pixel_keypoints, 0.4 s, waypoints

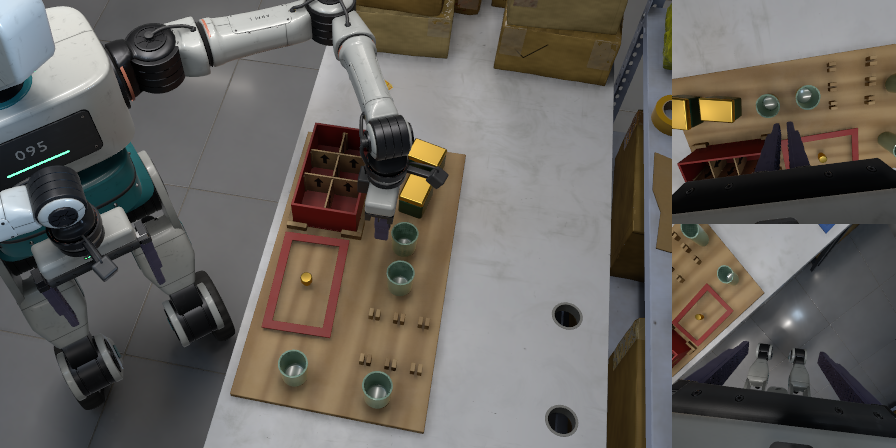R -333 108 1147, 3 54 84, -87 43 -25, 128. L 84 8 1371, 2 54 84, -21 83 -53, 12. Base. Camera 1272, -3 -54 -84

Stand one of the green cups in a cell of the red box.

R256544500325572500234638500 L567505488562570488565547488 B500500500
